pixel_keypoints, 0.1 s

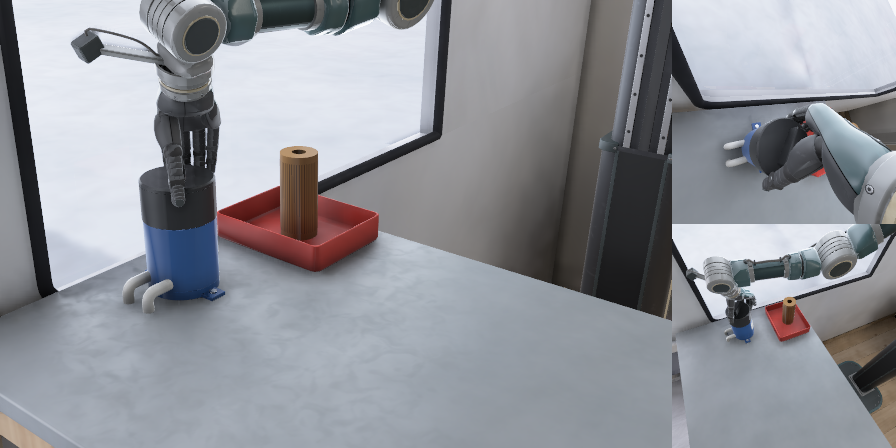R -194 -42 967, 2 98 18, -20 -18 96, 91, tips 15 -9 124, 21 97 126, 4 97 125, -13 90 122, -28 103 103. Base. Camera 1298, 2 -92 -40

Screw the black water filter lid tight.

R347305502329460509359445494t500540502i499477501m500483499r500497500l500501499 B500500500
